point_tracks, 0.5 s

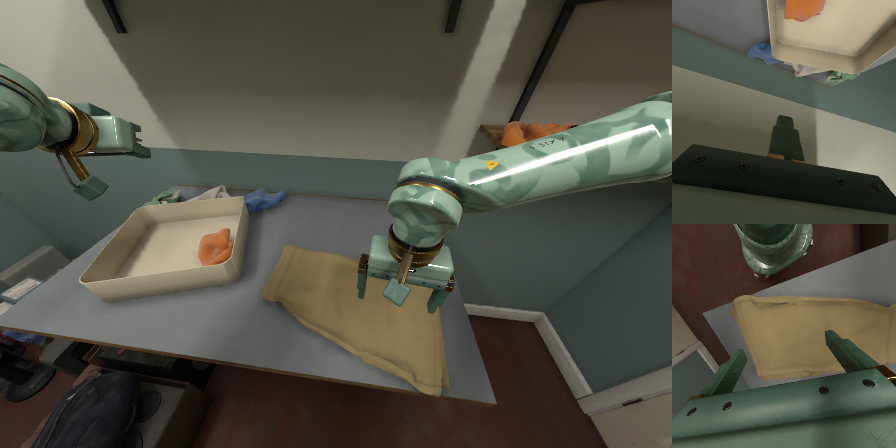R 106 129 394, 0 77 64, -97 -15 18, 110. L -383 -142 441, -9 -9 99, -99 6 -8, 0. Base. Head 0 40. Camera 554, 0 -77 -64
0: (409.7, 249.4, 0.317)
1: (433.9, 304.4, 0.382)
2: (358.6, 289.1, 0.406)
10: (75.7, 131.6, 0.322)
11: (135.1, 151.3, 0.440)
12: (145.9, 150.9, 0.442)
base: (0.000, 0.000, 0.000)
head: (0.001, 0.698)

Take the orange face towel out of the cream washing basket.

0: (409.6, 249.4, 0.317)
1: (433.8, 304.4, 0.382)
2: (358.6, 289.0, 0.406)
10: (114.4, 160.6, 0.387)
11: (137.0, 181.4, 0.501)
12: (183.3, 177.4, 0.512)
